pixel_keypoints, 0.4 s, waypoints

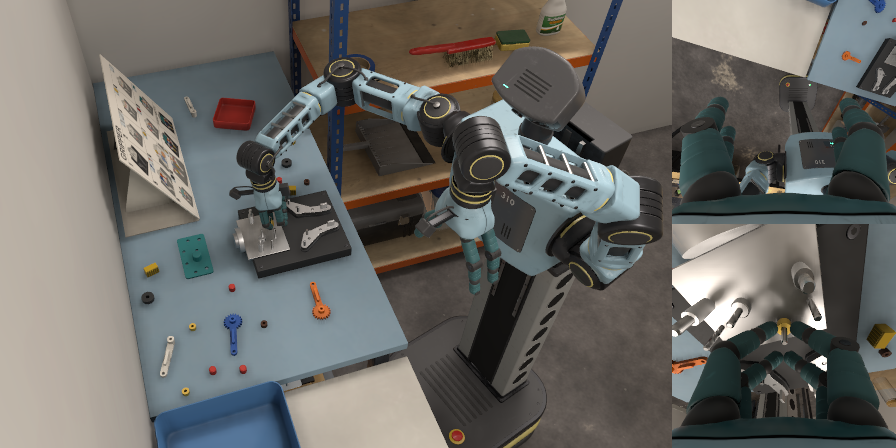R -149 -9 1733, 15 64 75, -1 -76 65, 11, tips 19 -14 131, 19 14 131, -19 7 129, -19 -9 129. L 187 45 1075, -2 65 76, -56 -64 53, 112, tips 19 66 131, 19 -66 131, -19 -66 131, -19 66 131. Base. Camera 1375, 2 -65 -76

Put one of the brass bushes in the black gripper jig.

R430448503440500505441491501t500502499i500494498m500500500r500500500 L630464500591501500646584500 B500500500
